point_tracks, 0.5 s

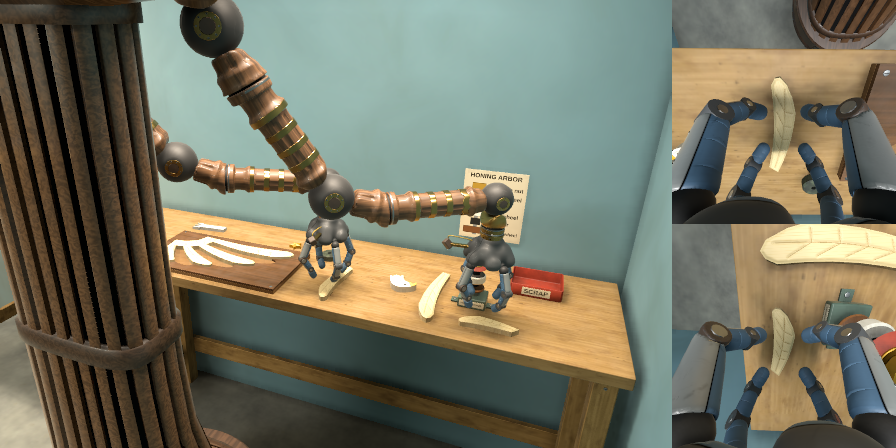R 396 198 1392, -1 92 39, 89 -17 42, 74, tips 0 -47 179, 47 0 179, 0 47 179, -47 0 179. L -25 141 1579, 0 92 39, -92 15 -37, 71, tips 0 46 179, 45 0 179, 0 -45 178, -46 0 178. Base. Camera 1664, 0 -92 -38
0: (487.5, 256.5, 1.345)
1: (468.3, 300.4, 1.372)
2: (495.4, 292.5, 1.411)
3: (0.000, -0.047, 0.179)
4: (0.047, 0.000, 0.179)
5: (0.000, 0.047, 0.179)
6: (-0.047, 0.000, 0.179)
10: (326.6, 233.2, 1.532)
11: (312.8, 271.8, 1.562)
12: (340.4, 266.4, 1.595)
13: (0.000, 0.046, 0.179)
14: (0.045, 0.000, 0.179)
15: (0.000, -0.045, 0.178)
16: (-0.046, 0.000, 0.178)
base: (0.000, 0.000, 0.000)

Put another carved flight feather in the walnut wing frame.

0: (485.9, 263.3, 1.354)
1: (467.2, 306.9, 1.381)
2: (494.1, 298.8, 1.420)
3: (0.000, -0.046, 0.179)
10: (326.5, 233.2, 1.532)
11: (312.7, 271.9, 1.562)
12: (340.2, 266.4, 1.595)
13: (0.000, 0.045, 0.179)
14: (0.046, -0.001, 0.179)
